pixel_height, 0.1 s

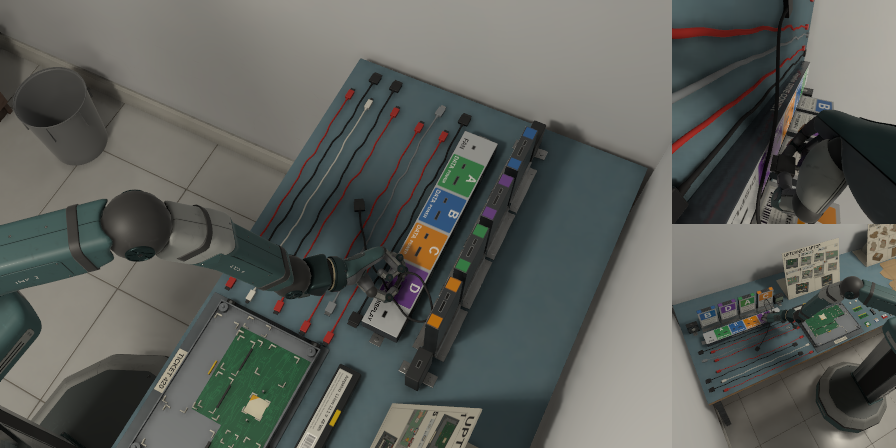R 25 1382 549, 73 56 -39, 50 -5 86, 7, tips 11 32 106, 18 62 109, 7 45 63. Base. Camera 1431, -7 89 45, 100 7 0

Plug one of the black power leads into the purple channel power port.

R404288049500500496493t503510495i503485492m500500500 B500500500
